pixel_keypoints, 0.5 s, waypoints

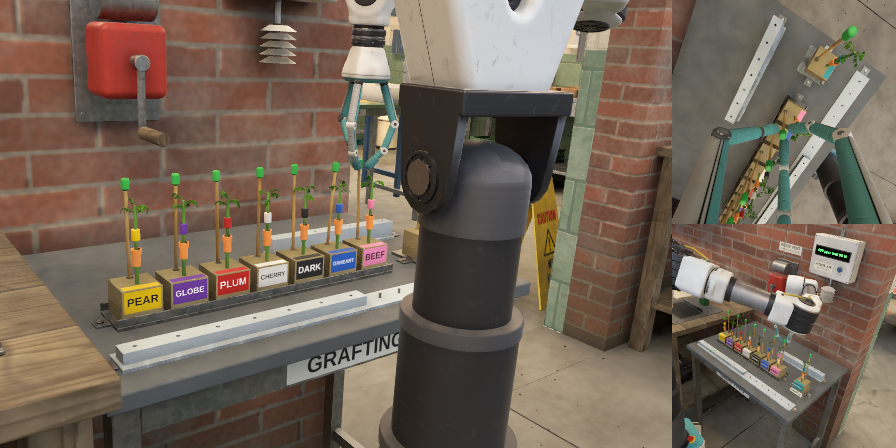R 44 -111 1170, -5 96 26, 60 24 -76, 16, tips 0 -15 199, 13 6 199, -12 7 199. Camera 401, 5 -96 -27

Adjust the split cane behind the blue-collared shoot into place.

R515278471502379477520385467t500494500i506504500m494503500
